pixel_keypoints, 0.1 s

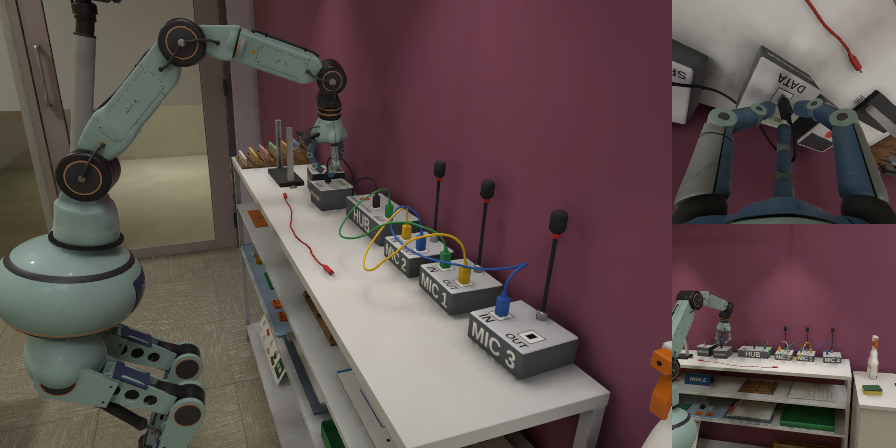R -21 -151 1310, -3 84 54, -35 -51 78, 25, tips 0 -20 146, 18 10 146, -18 10 146. Base. Camera 424, 0 -94 -35

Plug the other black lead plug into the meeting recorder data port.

R491349511494418495488410503t500498500i500500501m500500500 B500500500
